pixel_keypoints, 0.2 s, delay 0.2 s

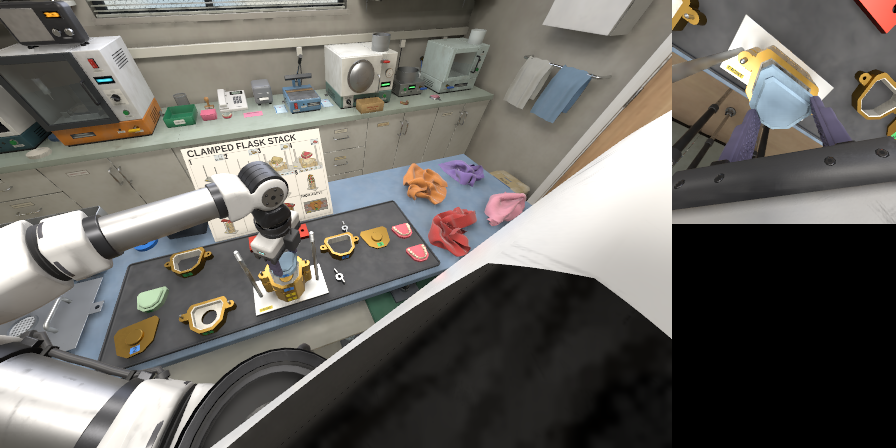R -121 85 537, -1 66 75, 36 -70 62, 59. Base. Camera 611, 0 -66 -75

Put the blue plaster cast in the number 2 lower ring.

R440514527442578527456543518 B500500500
